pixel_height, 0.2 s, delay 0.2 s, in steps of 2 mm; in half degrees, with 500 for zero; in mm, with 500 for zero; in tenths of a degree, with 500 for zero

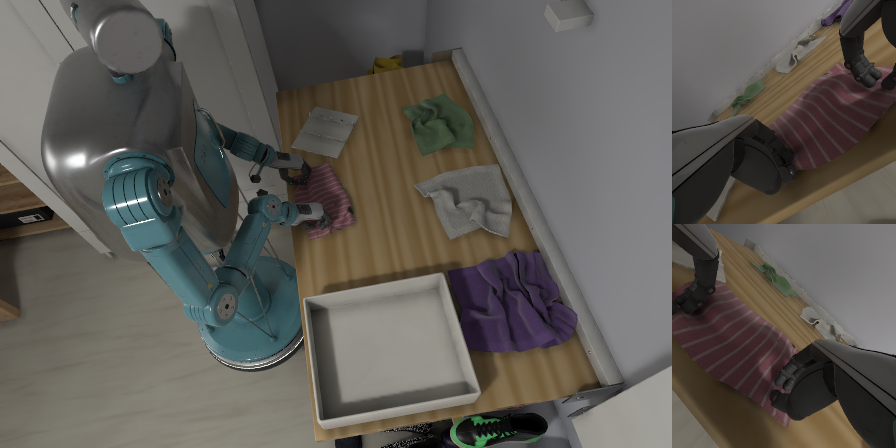R -180 1121 720, 3 100 7, 95 -5 31, 8, tips 17 38 121, 21 59 123, 4 63 124. L -240 1121 887, 7 100 -4, -96 6 -29, 5, tips 17 -41 120, 21 -58 123, 4 -64 123. Base. Camera 1915, -9 84 54, 99 11 0

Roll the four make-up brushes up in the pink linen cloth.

R316224397501500497492t500511497i500493498m500496499 L299181396501500496495t500494498i500505499m500504500
